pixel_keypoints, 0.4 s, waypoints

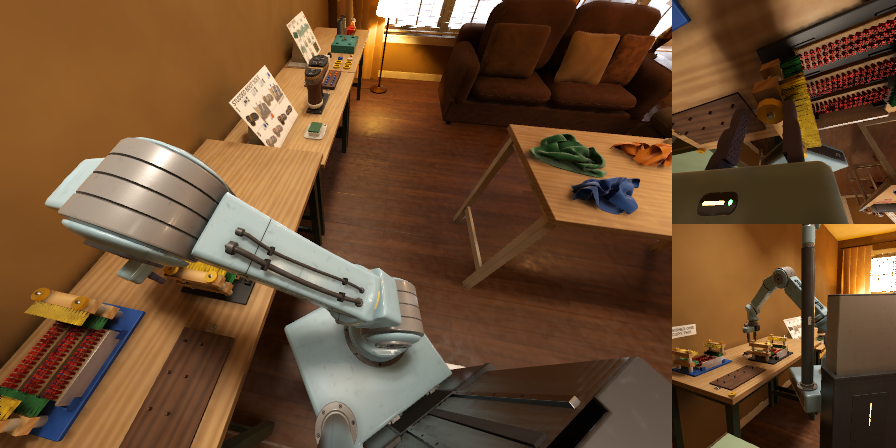R -417 100 574, 0 59 81, 31 -77 56, 41. Camera 1463, 0 -59 -81

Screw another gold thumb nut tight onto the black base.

R300517503333569504334540502
